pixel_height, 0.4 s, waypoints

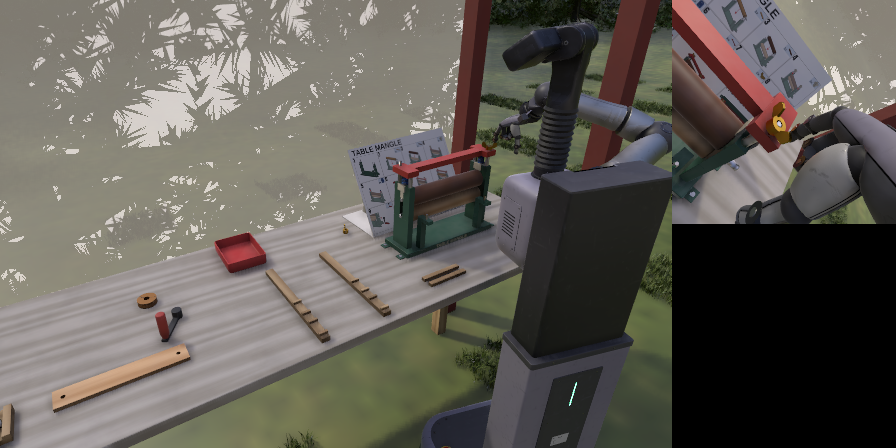R 508 475 1366, -3 100 2, -51 -3 86, 48, tips 13 -1 105, 12 84 104, 6 36 62, -8 34 55. Base. Camera 771, -1 47 88, 100 3 0

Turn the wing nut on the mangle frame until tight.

R497147296500500500496t500500500i501492501m500500500r500500498 B500500500
